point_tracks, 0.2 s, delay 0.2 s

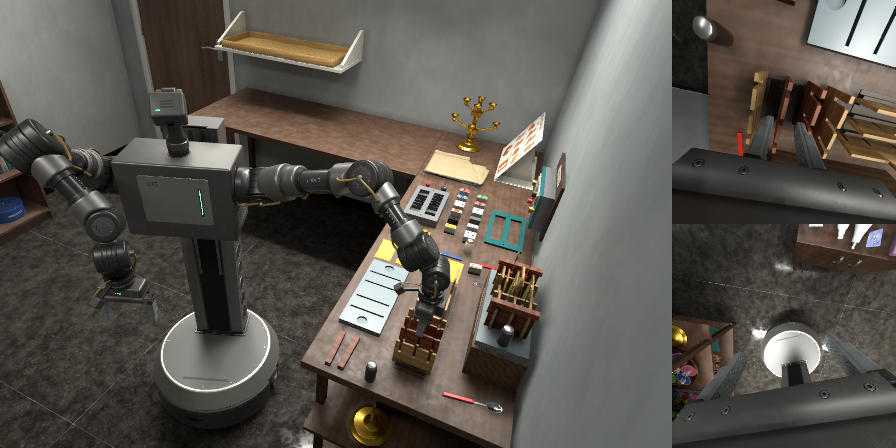R -548 246 1146, -6 81 58, -100 -7 0, 110. L 245 295 1216, -6 81 58, 41 -51 76, 30. Base. Camera 1063, 6 -81 -58
0: (120.5, 282.0, 1.076)
1: (155.1, 316.2, 1.146)
2: (106.8, 312.9, 1.146)
10: (428.7, 296.4, 1.146)
11: (423.1, 320.3, 1.235)
12: (418.6, 332.6, 1.197)
base: (0.000, 0.000, 0.000)

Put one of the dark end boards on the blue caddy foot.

0: (120.6, 282.2, 1.076)
1: (155.3, 316.3, 1.146)
2: (106.9, 313.0, 1.146)
10: (426.3, 305.6, 1.164)
11: (420.9, 328.5, 1.253)
12: (416.4, 340.8, 1.215)
